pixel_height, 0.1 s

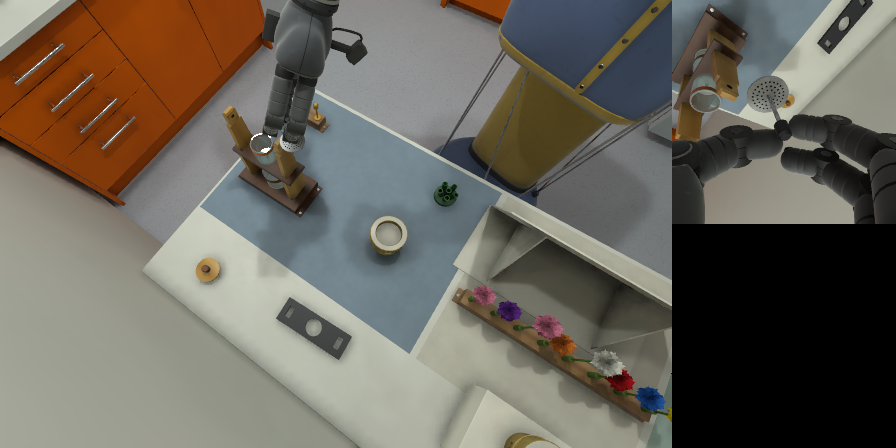R -107 425 313, -38 86 -34, 8 -33 -94, 1, tips 0 -13 158, 15 13 160, -15 8 159. Base. Camera 782, -4 94 33, 100 4 0

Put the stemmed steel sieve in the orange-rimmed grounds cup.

R254105363498512497499t500502499i500496499m500500500 B500500500
